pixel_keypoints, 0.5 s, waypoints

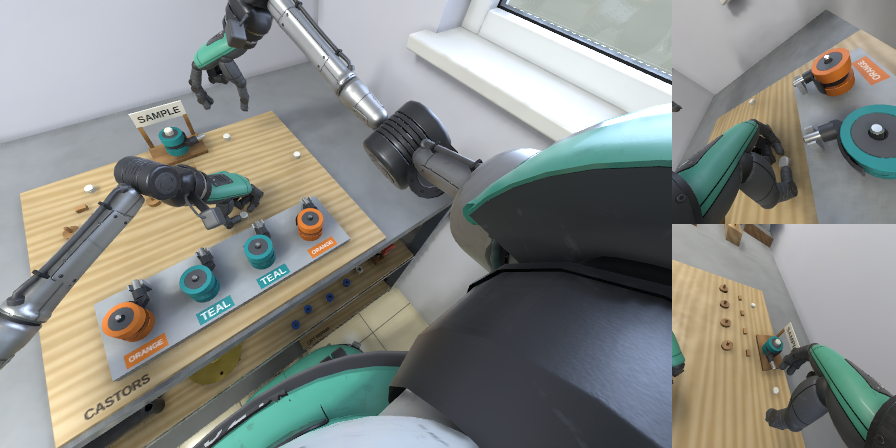R -233 -255 556, -8 54 84, -99 -11 -3, 60, tips 15 9 125, 24 84 126, 6 84 125, -10 40 66, -21 39 59. L -199 -17 573, -7 55 83, -61 64 -47, 9, tips 18 -30 106, 18 -64 108, 6 -43 74, -10 -40 66, -21 -39 60. Base. Camera 498, 7 -54 -84

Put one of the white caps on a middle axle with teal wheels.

R371222500409322500368315499t500500500i500500500m500500500r500500500l501500500 L394431505404492507412483501t500497499i501507499m500500497r500500497l500500498 B500500500
